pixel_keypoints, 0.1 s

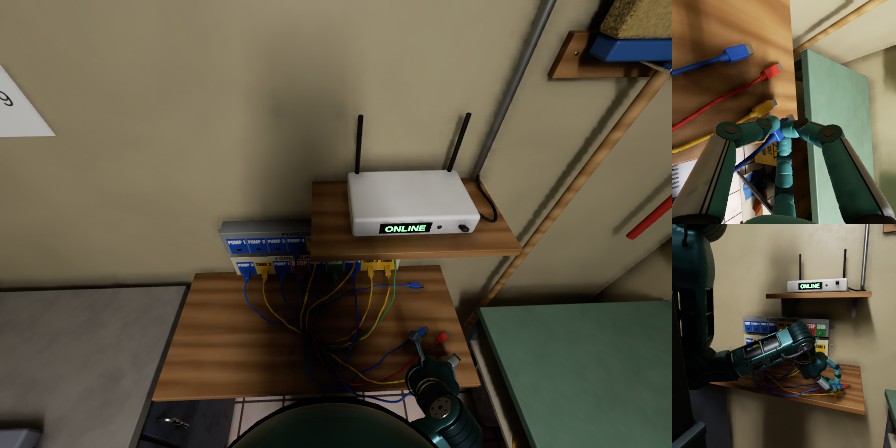R 262 336 676, 59 12 80, 80 10 -60, 7, tips 0 -15 152, 4 2 148, -15 8 153. Base. Camera 1678, 0 -68 -73

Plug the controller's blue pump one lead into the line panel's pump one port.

R575710497592687492600692498t499514493i496497497m518487489 B500500500
